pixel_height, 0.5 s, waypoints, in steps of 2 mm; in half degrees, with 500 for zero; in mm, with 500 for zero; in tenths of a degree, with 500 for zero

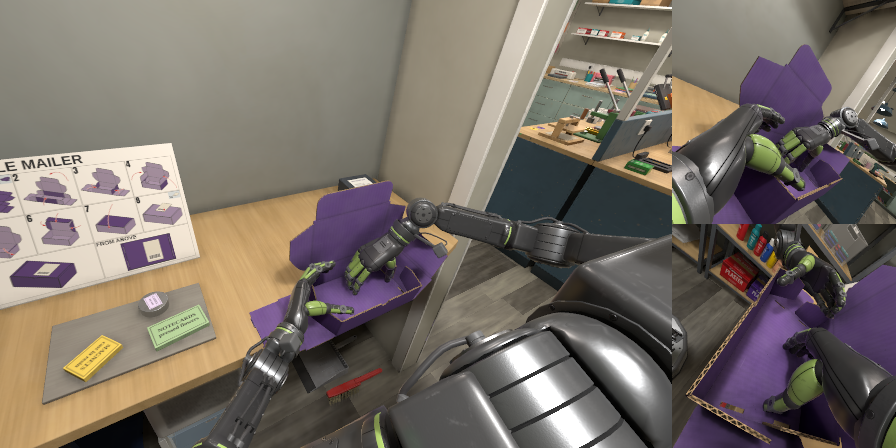R 146 578 566, -4 100 5, -89 -1 -46, 86, tips 15 -5 124, 21 96 125, 4 96 125, -13 97 122, -28 98 106. L 54 505 478, 86 8 50, 43 41 -81, 93, tips 14 8 124, 21 -100 125, 4 -100 125, -13 -101 122, -26 -101 104. Base. Camera 1454, 6 58 82, 100 -10 0

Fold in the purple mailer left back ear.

R370286432499500499497t499503501i501500500m500501500r500500500l500500500 L337285472504499501499t499499499i500500500m500500500r500500500l495502501 B500500500
